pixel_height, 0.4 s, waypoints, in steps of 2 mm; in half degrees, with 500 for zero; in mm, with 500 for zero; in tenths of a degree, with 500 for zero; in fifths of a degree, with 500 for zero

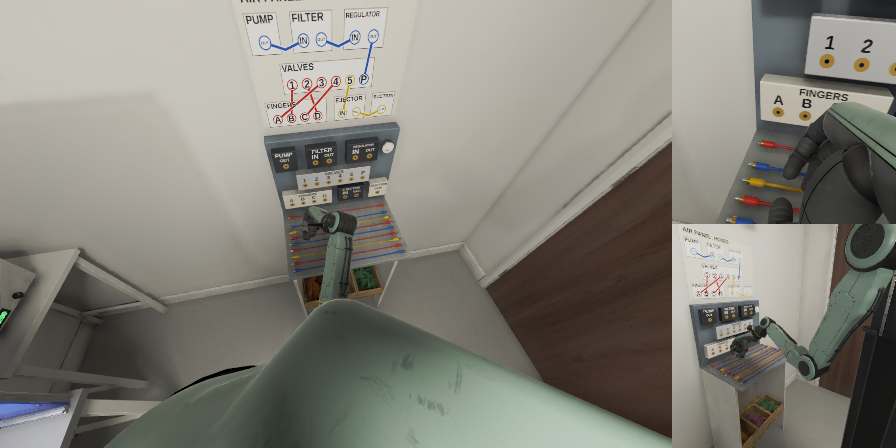R -125 733 542, -52 85 -3, -7 -1 100, 11, tips 22 35 129, 24 78 131, 8 52 89, -14 48 80. Base. Head -65 52. Camera 1625, 0 79 62, 100 0 0

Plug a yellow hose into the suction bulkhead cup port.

R303225423501486492499i500500500m500500499r500500499 B501500499 E501500
